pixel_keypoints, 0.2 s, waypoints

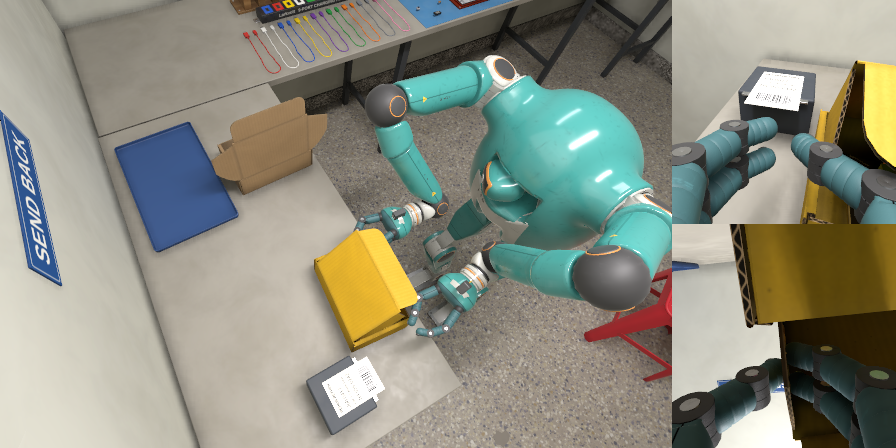R 49 38 939, -89 38 -24, 45 77 -45, 0, tips 0 -6 144, 12 8 146, -12 9 147. L 180 221 836, -78 63 -7, -61 -71 34, 9, tips 0 14 146, 12 -13 147, -12 -13 147. Base. Camera 956, 5 -48 -88

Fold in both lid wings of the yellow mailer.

R560494500516515502521527499t500517490i500486493m500481491 L622610440574656463581669465t500502500i500505500m500506500 B500500500
